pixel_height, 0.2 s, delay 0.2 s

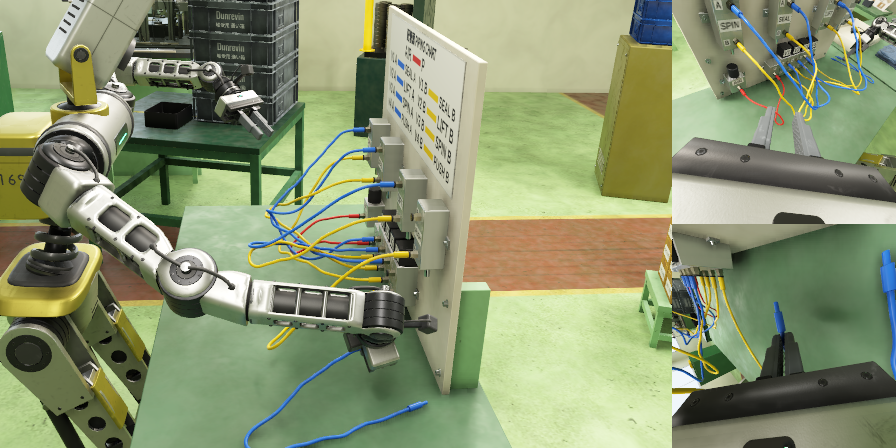R 73 675 1038, -6 72 69, 33 67 -66, 5. L -162 477 1663, 66 52 -54, -64 1 -77, 25. Base. Camera 758, 1 39 92, 100 -3 0

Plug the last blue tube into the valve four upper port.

R362322099543529534496 L262131281
